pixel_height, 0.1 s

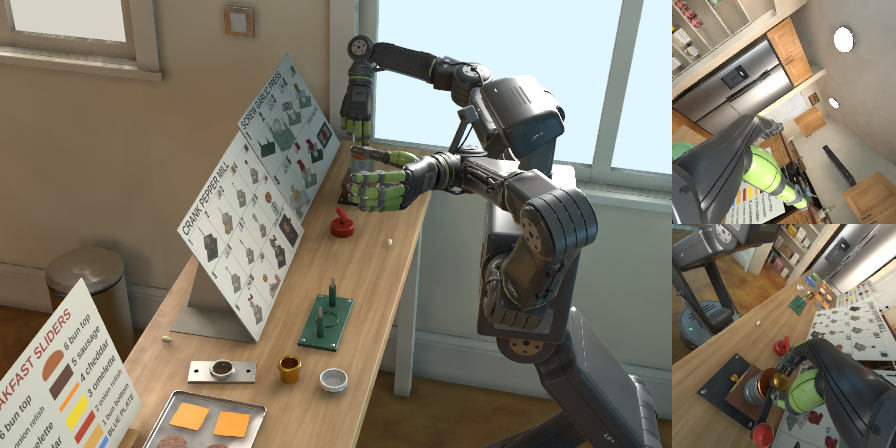R 74 1131 2046, 0 100 0, -12 0 -99, 25, tips 15 27 124, 24 67 125, 7 67 125, -10 40 66, -21 39 60. L 38 754 1281, -98 -17 4, 3 9 100, 96, tips 15 12 123, 21 -106 124, 4 -106 125, -13 -107 122, -28 -104 102. Base. Camera 1291, 0 56 83, 100 -1 0

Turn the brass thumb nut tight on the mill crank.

R362139159500507500494t500502500i500496500m500498500r500499500l500500500 L356165536500500500500 B500500500
